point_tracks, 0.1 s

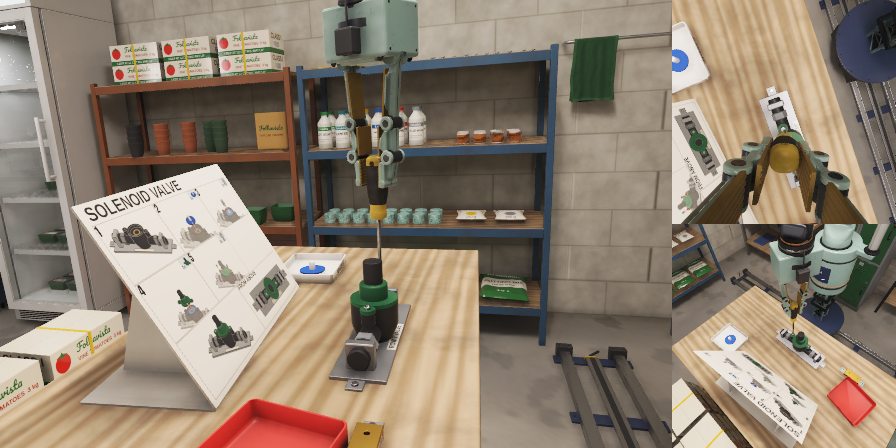R 62 -84 763, 6 97 23, 73 12 -67, 32. Camera 362, -6 -97 -23
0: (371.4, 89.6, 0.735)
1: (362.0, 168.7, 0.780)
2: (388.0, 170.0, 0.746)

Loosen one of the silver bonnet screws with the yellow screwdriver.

0: (371.6, 92.8, 0.736)
1: (364.0, 171.8, 0.778)
2: (386.1, 172.9, 0.751)
